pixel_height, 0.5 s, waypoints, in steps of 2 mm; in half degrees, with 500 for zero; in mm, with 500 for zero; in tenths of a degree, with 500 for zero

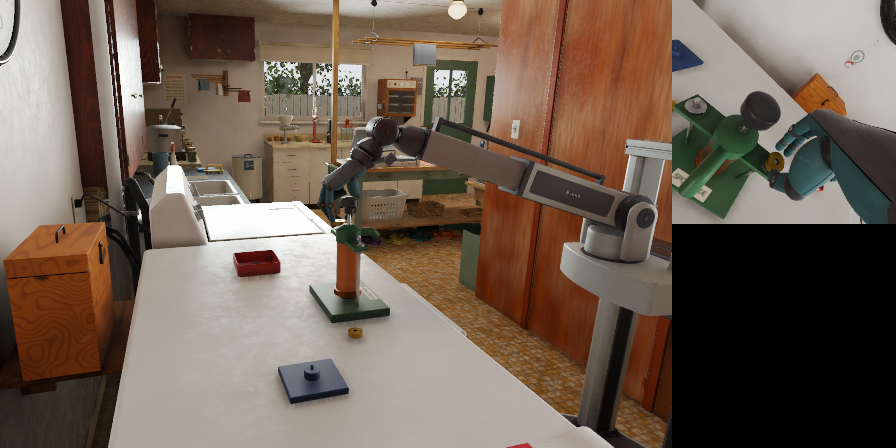R 12 274 1141, -1 100 5, -95 1 -33, 27, tips 15 25 122, 24 67 123, 7 67 122, -8 29 65, -17 31 56. Base. Camera 1414, 0 25 97, 100 -2 0

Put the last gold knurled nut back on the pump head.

R343182615500500500512t500495499i500507500m500507500r499501510l500500511 B500500500
